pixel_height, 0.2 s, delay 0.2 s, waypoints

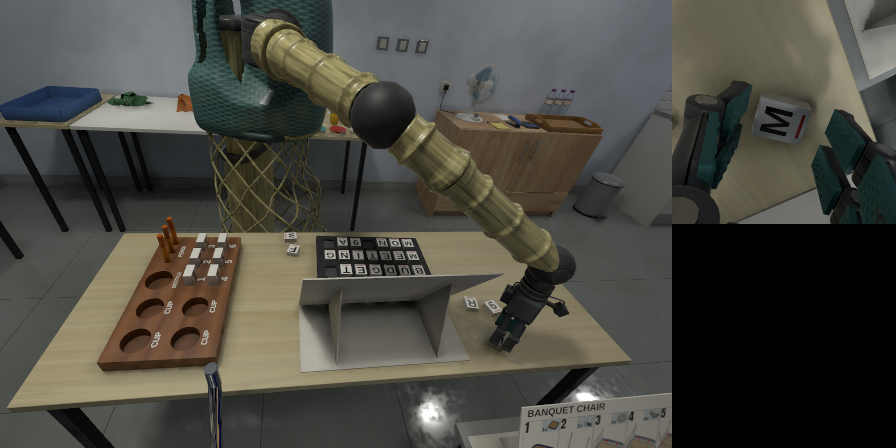R 489 655 474, -5 100 -5, -59 -7 -80, 58. Base. Camera 705, 5 59 80, 100 -9 0

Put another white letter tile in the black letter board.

R502333046500501500500 B500500500
